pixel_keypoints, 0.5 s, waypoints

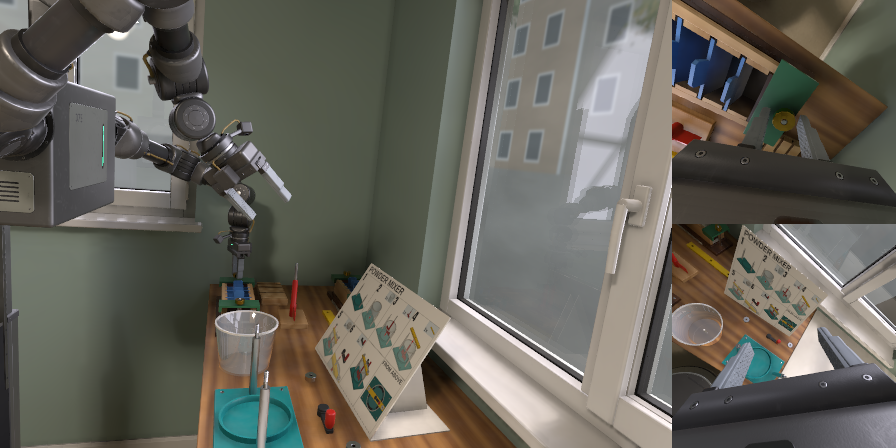R -138 -38 874, 58 71 40, 78 -34 -52, 90. L -357 178 1593, -9 98 16, -52 -18 83, 39. Base. Camera 580, 10 -98 -16

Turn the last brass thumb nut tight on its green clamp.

R389400500 L403523500399569495403574505 B500500500
